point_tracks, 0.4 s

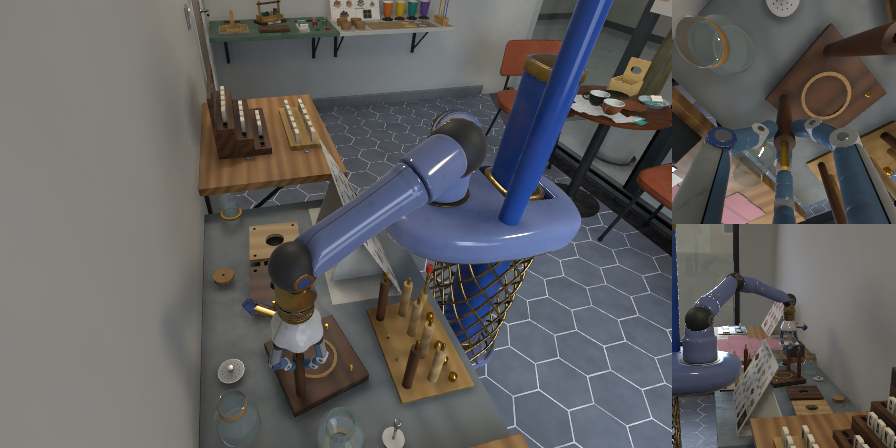R -70 254 717, -3 76 65, 77 -39 50, 16, tips 0 -16 145, 15 8 145, -13 8 146. Base. Camera 815, 2 -77 -64
0: (295.7, 320.0, 0.639)
1: (289.7, 364.0, 0.708)
2: (305.7, 352.9, 0.726)
3: (0.000, -0.016, 0.145)
4: (0.015, 0.008, 0.145)
5: (-0.013, 0.008, 0.146)
base: (0.000, 0.000, 0.000)

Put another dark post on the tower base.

0: (293.7, 319.0, 0.639)
1: (289.5, 364.3, 0.706)
2: (305.3, 351.1, 0.727)
3: (0.000, -0.018, 0.146)
4: (0.016, 0.010, 0.146)
5: (-0.014, 0.009, 0.146)
